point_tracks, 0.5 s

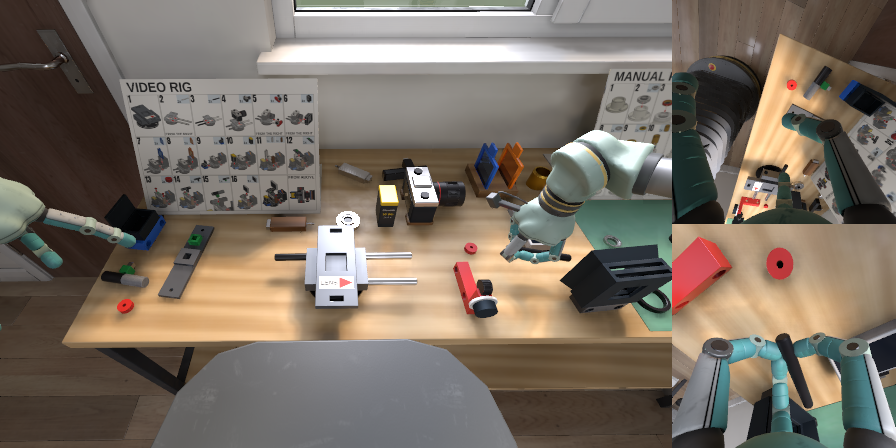R 372 64 639, 0 65 76, 87 -38 32, 8, tips 0 -11 129, 14 11 132, -9 -1 128. L -404 56 445, 0 65 76, -78 -48 41, 120, tips 0 6 145, 86 -49 137, -86 -49 138. Base. Head -1 49. Camera 566, 0 -65 -76
0: (546.1, 215.4, 0.547)
1: (510.9, 257.1, 0.634)
2: (520.3, 251.4, 0.643)
3: (0.000, -0.011, 0.129)
4: (0.014, 0.011, 0.132)
5: (-0.009, -0.001, 0.128)
10: (-19.2, 204.0, 0.353)
11: (34.6, 237.7, 0.473)
12: (74.5, 289.9, 0.416)
13: (0.000, 0.006, 0.145)
14: (0.086, -0.049, 0.137)
15: (-0.086, -0.049, 0.138)
base: (0.000, 0.000, 0.000)
head: (-0.018, 0.860)

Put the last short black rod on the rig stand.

0: (548.4, 212.7, 0.542)
1: (514.2, 254.4, 0.630)
2: (520.9, 250.4, 0.637)
3: (0.000, -0.003, 0.124)
4: (-0.005, -0.009, 0.110)
5: (0.007, 0.008, 0.122)
10: (-19.0, 203.9, 0.354)
11: (34.7, 237.7, 0.473)
12: (74.7, 289.9, 0.416)
14: (0.087, -0.050, 0.137)
